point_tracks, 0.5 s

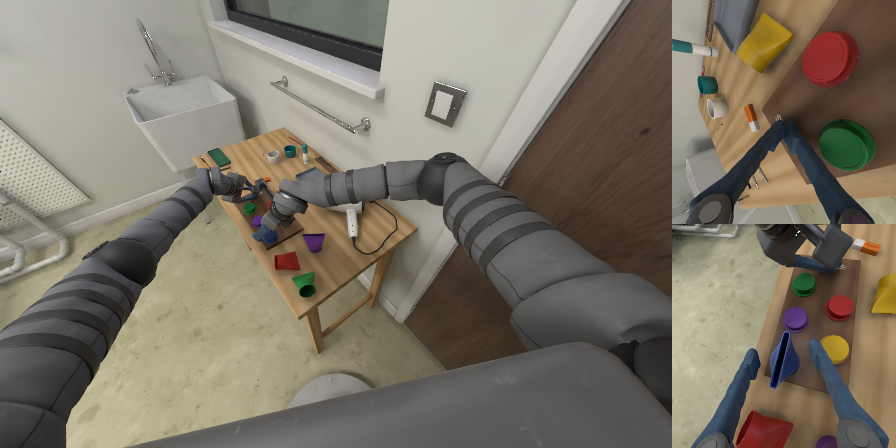R -230 10 752, -51 31 80, 50 -66 57, 78. L -332 -122 914, 15 1 99, -25 97 3, 0. Camera 643, 0 -65 -76
0: (276.9, 213.8, 0.656)
1: (255.9, 236.3, 0.724)
2: (275.7, 216.7, 0.780)
10: (235.9, 188.1, 0.795)
11: (252.8, 195.3, 0.914)
12: (253.9, 190.6, 0.913)

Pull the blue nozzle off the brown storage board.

0: (278.7, 219.9, 0.675)
1: (258.0, 241.2, 0.743)
2: (277.2, 221.7, 0.799)
10: (236.9, 190.6, 0.803)
11: (253.5, 197.5, 0.922)
12: (254.6, 192.8, 0.921)
